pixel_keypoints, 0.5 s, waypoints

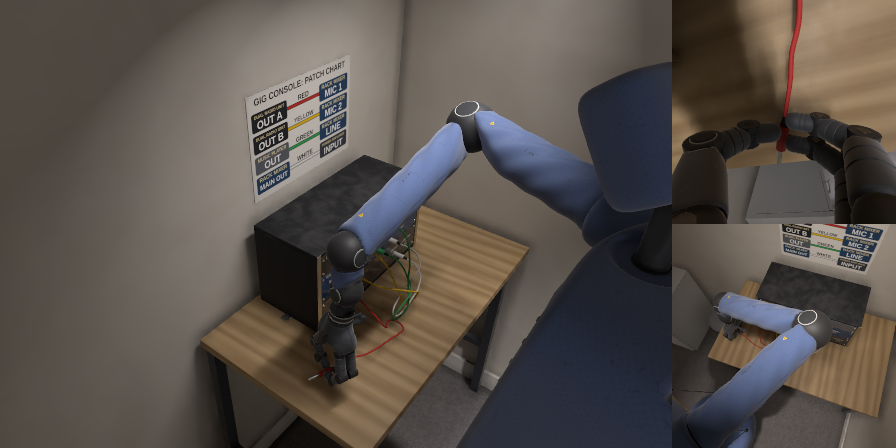R -18 364 1326, -16 83 54, 58 52 -63, 4, tips 0 -15 158, 15 11 158, -15 12 159. Base. Camera 1861, 1 -82 -58

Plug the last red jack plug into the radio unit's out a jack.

R537621469507643482508652487t500518490i500486494m500484492 B500500500
